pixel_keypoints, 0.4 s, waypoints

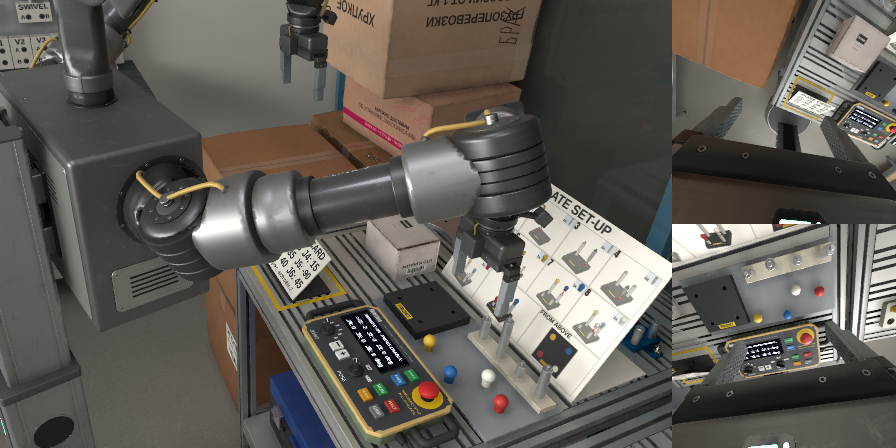R 241 106 1078, -6 85 53, 43 50 -75, 110. L -74 -297 1377, -6 85 53, 61 45 -65, 110. Base. Camera 862, 6 -85 -53

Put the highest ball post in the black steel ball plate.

R685522548655584531687629561 L467210500 B500500500
